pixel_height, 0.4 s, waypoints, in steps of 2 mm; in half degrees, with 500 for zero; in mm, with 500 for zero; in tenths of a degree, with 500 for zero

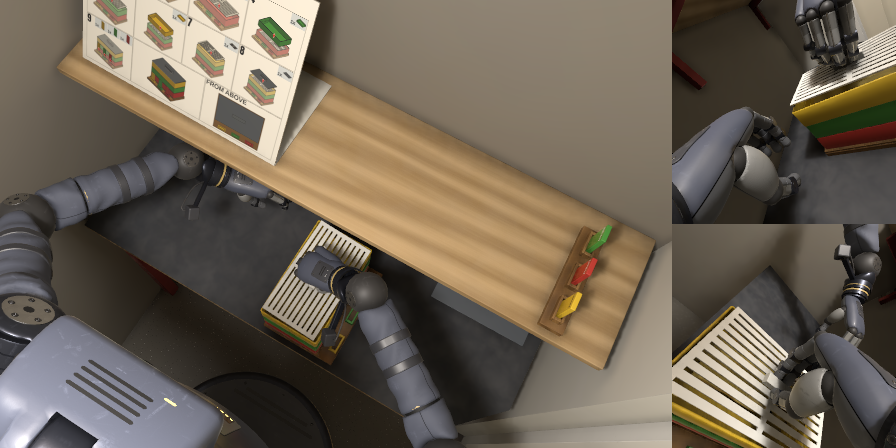R -12 1216 327, 3 98 19, -87 -6 50, 9, tips 16 33 124, 21 57 125, 4 57 124, -13 53 121, -28 54 109. L -108 1233 499, 34 94 -3, -94 34 9, 37, tips 15 -21 124, 21 -73 125, 4 -73 125, -13 -73 122, -28 -75 109. Base. Camera 2115, 2 94 35, 100 -3 0

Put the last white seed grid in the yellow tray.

R314277450497496499491t500513496i499490496m500498499r500498499l500500500 Lt500500500i500500500m500500500r500500500l500500500
